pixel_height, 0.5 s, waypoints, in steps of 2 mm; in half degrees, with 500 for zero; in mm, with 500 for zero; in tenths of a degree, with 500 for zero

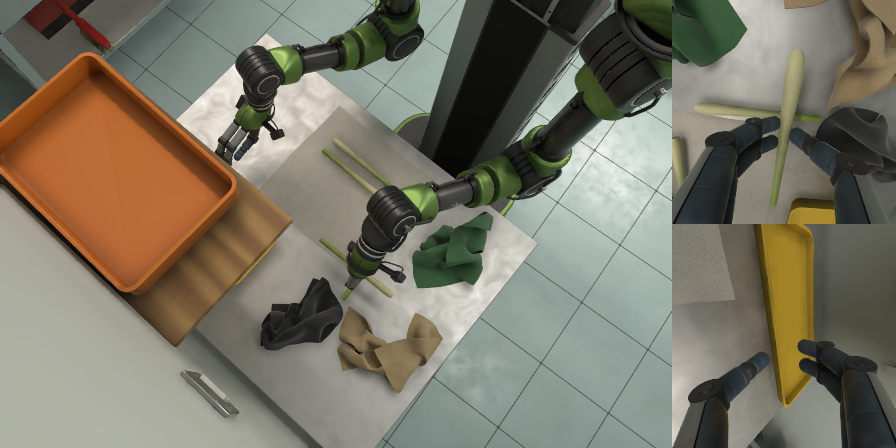R -238 1224 523, -50 64 -58, -42 -77 -49, 31, tips 0 -25 146, 12 23 147, -12 24 146. L 52 1239 262, -2 100 -3, -60 -3 -80, 9, tips 0 14 144, 12 -12 146, -12 -13 146. Base. Camera 2141, 0 96 28, 100 0 0

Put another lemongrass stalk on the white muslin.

R231155458500500500501t500500500i500500500m500499500 L369185444504504497491t500491496i500507497m500507498 B500500500
